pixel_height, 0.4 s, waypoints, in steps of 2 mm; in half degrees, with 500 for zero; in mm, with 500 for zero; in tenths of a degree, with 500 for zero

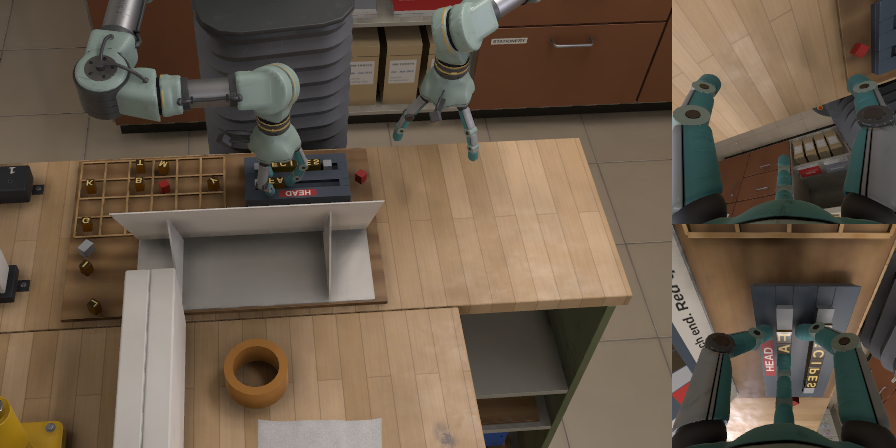R -82 1317 1144, 0 100 0, 42 0 91, 31, tips 0 -23 147, 21 11 147, -20 12 147. L 225 1224 1195, 0 100 0, -98 0 -19, 142, tips 0 82 147, 71 -41 147, -71 -41 147. Base. Camera 2214, 2 78 62, 100 -2 0

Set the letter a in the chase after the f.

R274171458500502500501t500500500i501502501m501499500 L440128495 B500500500
